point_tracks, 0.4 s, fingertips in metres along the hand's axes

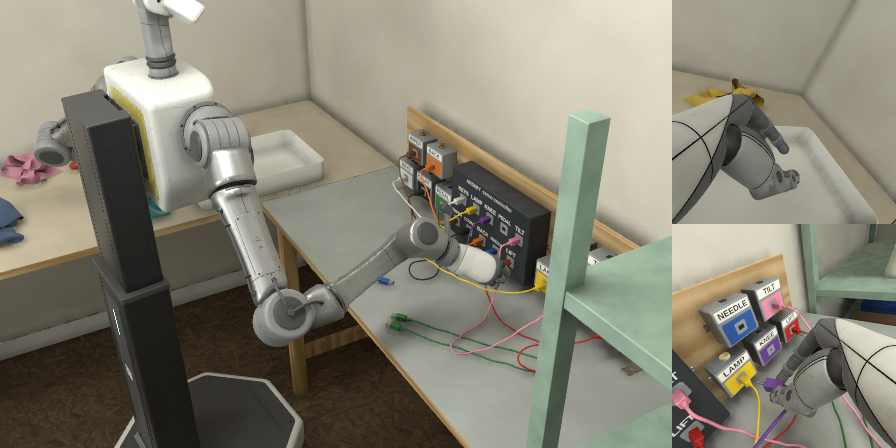R 368 111 1657, 52 31 80, 73 32 -60, 1, tips 16 37 134, 17 60 135, 7 48 68, -12 47 60. L -323 -283 2305, 84 26 47, 31 48 -82, 13, tips 15 -30 134, 16 -71 135, 7 -47 80, -11 -43 71. Base. Camera 1916, -4 -86 -52
0: (479.2, 258.2, 1.561)
1: (494.4, 270.7, 1.663)
2: (502.5, 274.1, 1.651)
3 thumb: (0.016, 0.037, 0.134)
4 index: (0.017, 0.060, 0.135)
5 middle: (0.007, 0.048, 0.068)
6 ring: (-0.012, 0.047, 0.060)
10: (196.5, 120.2, 2.248)
11: (233.1, 134.8, 2.291)
12: (231.1, 130.8, 2.318)
13 thumb: (0.015, -0.030, 0.134)
14 index: (0.016, -0.071, 0.135)
15 middle: (0.007, -0.047, 0.080)
16 ring: (-0.011, -0.043, 0.071)
base: (0.000, 0.000, 0.000)

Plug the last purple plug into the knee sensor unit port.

0: (479.1, 258.1, 1.561)
1: (494.3, 270.8, 1.663)
2: (502.0, 274.0, 1.651)
3 thumb: (0.022, 0.076, 0.114)
4 index: (0.024, 0.026, 0.116)
5 middle: (0.007, 0.049, 0.067)
13 thumb: (0.016, -0.030, 0.134)
14 index: (0.017, -0.071, 0.135)
15 middle: (0.006, -0.047, 0.080)
